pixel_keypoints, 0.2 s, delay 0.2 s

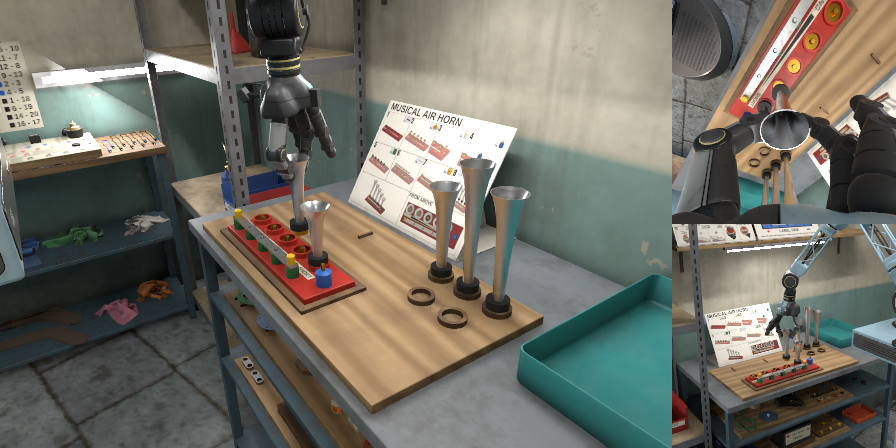R -79 -112 952, 7 88 47, 40 -46 79, 29, tips 0 -28 175, 30 94 176, 0 25 177, -30 102 174. Base. Camera 523, -4 -91 -42

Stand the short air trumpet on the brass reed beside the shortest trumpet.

R452333506455428512464418499t500514495i500500500m500474490r500506496 B500500500
